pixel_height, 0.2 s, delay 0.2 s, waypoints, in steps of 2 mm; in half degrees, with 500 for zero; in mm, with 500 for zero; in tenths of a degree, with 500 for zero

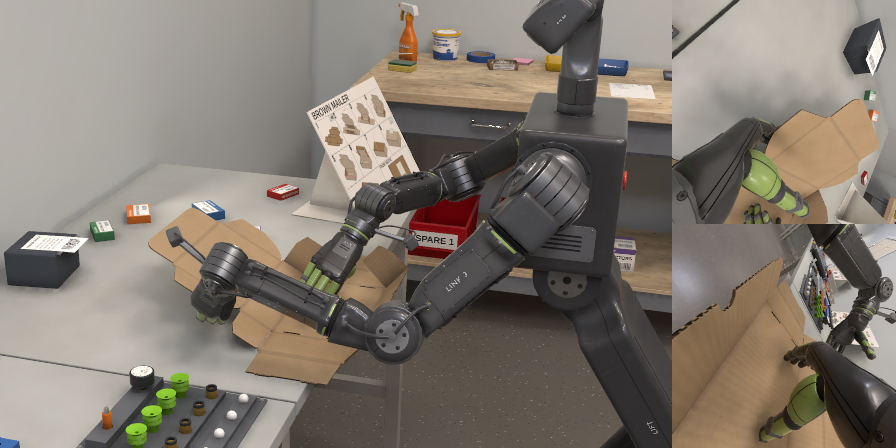R -13 839 1722, -38 92 11, -36 -4 -93, 96, tips 15 -13 123, 21 103 125, 4 106 126, -13 107 122, -28 104 102. L -200 753 1634, 20 16 97, 54 -84 3, 96, tips 15 12 123, 21 -106 124, 4 -106 125, -12 -107 122, -28 -105 102. Base. Camera 1704, 0 36 93, 100 -1 0

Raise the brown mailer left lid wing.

R323308425500500498491t508513504i503489502m500500500r500500500l500500500 L235273483512504521500t500499500i500500500m500500500r500501500l501501500 B500500500
